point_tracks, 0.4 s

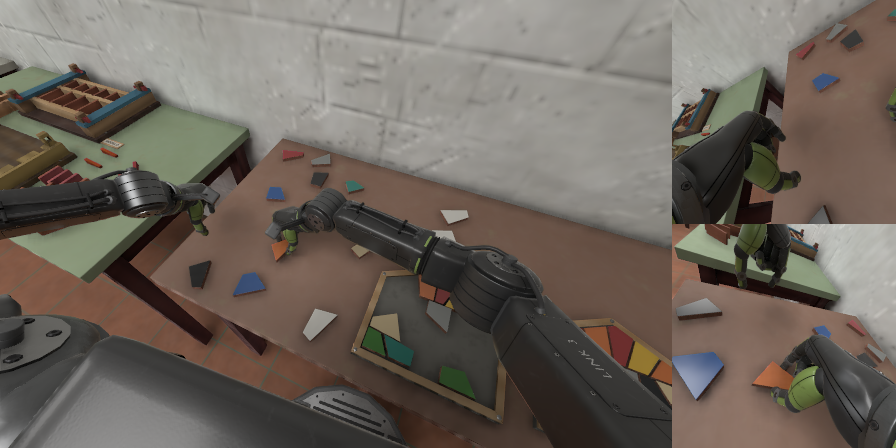R -130 51 689, -20 71 68, -61 -63 48, 16, tips 15 25 124, 16 68 125, 7 44 69, -10 40 62, -21 39 56. L -312 -11 672, -1 62 79, 4 79 -61, 34, tips 15 -13 125, 15 -80 125, 6 -43 74, -10 -40 66, -21 -39 60. Base. Camera 604, 0 -61 -79
0: (286.9, 207.5, 0.608)
1: (286.8, 248.2, 0.681)
2: (279.4, 238.7, 0.698)
3: (0.015, 0.025, 0.124)
4: (0.016, 0.068, 0.125)
5: (0.007, 0.044, 0.069)
6: (-0.010, 0.040, 0.062)
7: (-0.021, 0.039, 0.056)
10: (186.4, 182.3, 0.577)
11: (204.2, 227.2, 0.655)
12: (209.6, 209.9, 0.689)
13: (0.015, -0.013, 0.125)
14: (0.015, -0.080, 0.125)
15: (0.006, -0.043, 0.074)
16: (-0.010, -0.040, 0.066)
17: (-0.021, -0.039, 0.060)
base: (0.000, 0.000, 0.000)

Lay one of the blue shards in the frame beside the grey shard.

0: (311.9, 207.5, 0.568)
1: (305.2, 247.0, 0.647)
2: (301.7, 240.7, 0.658)
3: (0.016, 0.040, 0.120)
4: (0.017, 0.053, 0.121)
5: (0.007, 0.044, 0.065)
6: (-0.010, 0.041, 0.058)
7: (-0.021, 0.040, 0.053)
10: (196.0, 190.9, 0.562)
11: (210.8, 235.9, 0.639)
12: (215.3, 217.7, 0.673)
